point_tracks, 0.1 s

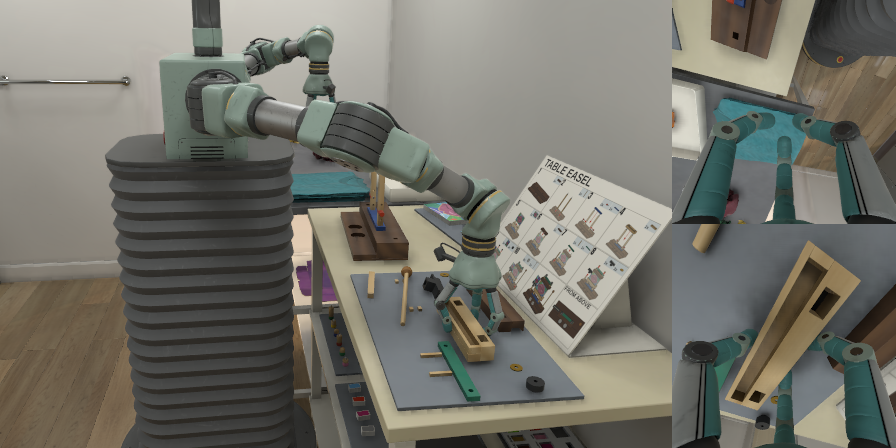R 254 191 1089, -2 94 33, 99 -2 12, 54, tips 0 -41 147, 27 17 145, -27 17 145. L -53 -298 1722, -2 94 33, -58 26 -77, 24, tips 0 20 147, 18 -10 147, -18 -10 146. Base. Camera 571, 2 -94 -33
0: (475.1, 265.2, 1.049)
1: (449.9, 324.1, 1.085)
2: (487.5, 322.5, 1.094)
3: (0.000, -0.041, 0.147)
4: (0.027, 0.017, 0.145)
5: (-0.027, 0.017, 0.145)
10: (317.9, 82.8, 1.682)
11: (312.8, 124.6, 1.705)
12: (321.8, 122.8, 1.739)
13: (0.000, 0.020, 0.147)
14: (0.018, -0.010, 0.147)
15: (-0.018, -0.010, 0.146)
base: (0.000, 0.000, 0.000)

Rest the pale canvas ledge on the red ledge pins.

0: (475.2, 235.5, 1.053)
1: (454.2, 295.1, 1.089)
2: (484.1, 293.9, 1.096)
3: (0.000, -0.025, 0.143)
4: (0.025, 0.006, 0.143)
5: (-0.025, 0.006, 0.143)
10: (317.8, 82.7, 1.682)
11: (312.7, 124.6, 1.705)
12: (321.7, 122.7, 1.739)
14: (0.018, -0.009, 0.147)
